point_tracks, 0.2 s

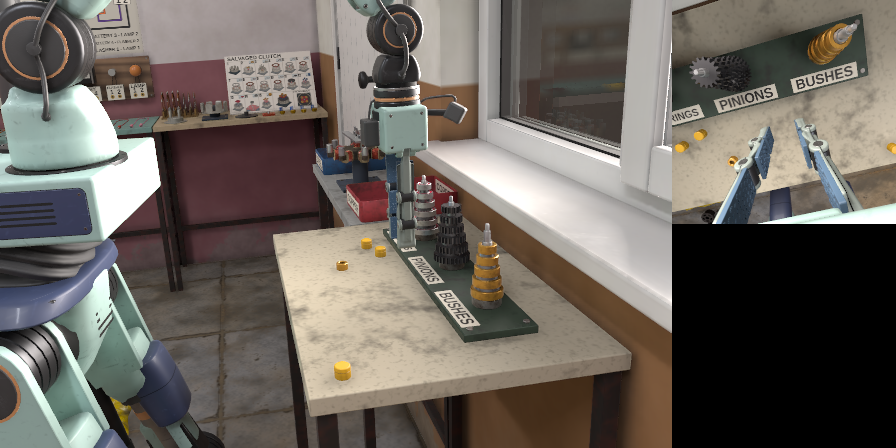R 97 6 948, 7 95 30, 16 29 -94, 35. Base. Camera 1206, -6 -95 -30
0: (397.7, 146.9, 0.911)
1: (396.1, 222.1, 0.973)
2: (405.8, 233.0, 0.922)
base: (0.000, 0.000, 0.000)

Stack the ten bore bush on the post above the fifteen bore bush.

0: (376.7, 152.6, 0.952)
1: (376.1, 224.4, 1.014)
2: (384.4, 235.1, 0.962)
